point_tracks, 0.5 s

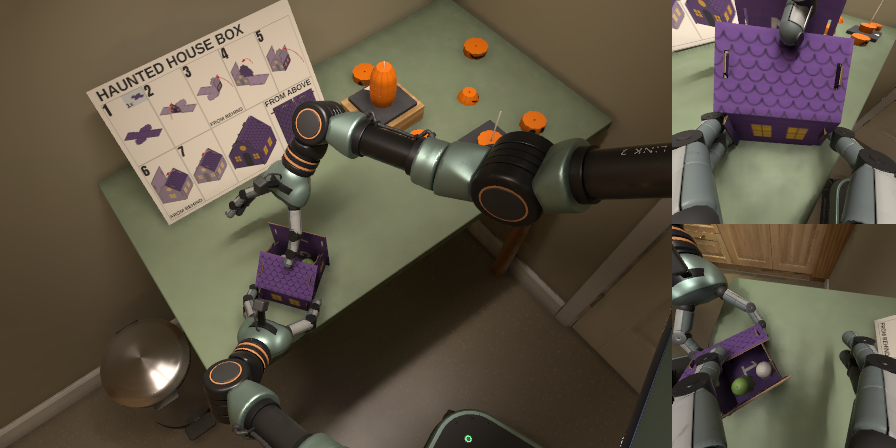R -132 18 939, -46 76 45, -71 -62 32, 126, tips 0 -73 145, 12 71 147, -12 71 146. L -87 138 968, 29 -46 84, 95 20 -22, 93, tips 0 52 147, 12 -59 147, -12 -59 147. Base. Camera 931, -4 -50 -86
0: (289.1, 179.4, 0.885)
1: (289.0, 259.4, 0.916)
2: (234.5, 208.2, 0.963)
3: (0.000, -0.073, 0.145)
4: (0.012, 0.071, 0.147)
5: (-0.012, 0.071, 0.146)
10: (261.1, 339.8, 0.867)
11: (316.8, 305.1, 0.955)
12: (259.4, 291.1, 0.981)
13: (0.000, 0.052, 0.147)
14: (0.012, -0.059, 0.147)
15: (-0.012, -0.059, 0.147)
base: (0.000, 0.000, 0.000)

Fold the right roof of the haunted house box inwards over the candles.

0: (306.2, 153.9, 0.877)
1: (319.3, 234.5, 0.907)
2: (252.6, 195.8, 0.949)
3: (0.000, -0.072, 0.146)
10: (261.1, 339.9, 0.867)
11: (313.0, 304.2, 0.957)
12: (263.2, 292.1, 0.979)
13: (0.000, 0.035, 0.146)
14: (0.012, -0.051, 0.148)
15: (-0.012, -0.037, 0.148)
